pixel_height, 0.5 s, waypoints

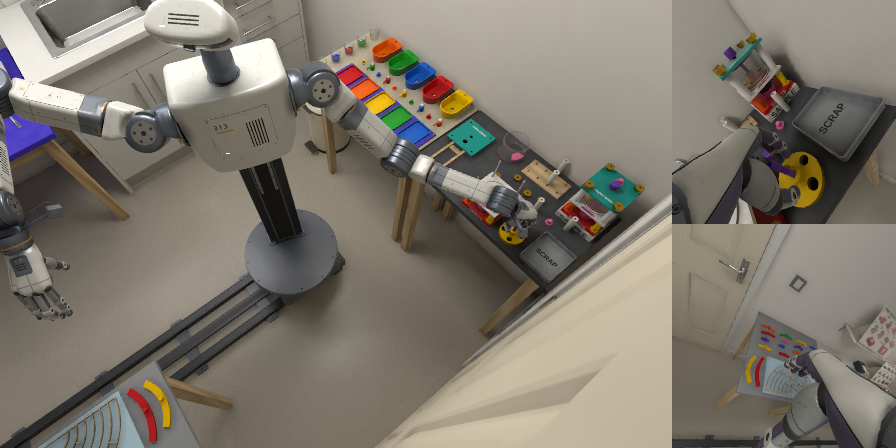R -673 872 312, 0 100 0, 30 0 -95, 96, tips 15 -12 123, 21 106 124, 4 106 125, -13 107 122, -28 104 102. L 514 1224 621, 0 100 -1, -95 0 -30, 40, tips 15 -19 125, 23 -74 125, 6 -74 125, -9 -40 66, -21 -39 60. Base. Camera 1276, -5 88 47, 100 6 0

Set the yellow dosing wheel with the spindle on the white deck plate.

R064288405 L513229031500500501484t500491500i500509500m500509500r500500499l500500500 B500500500
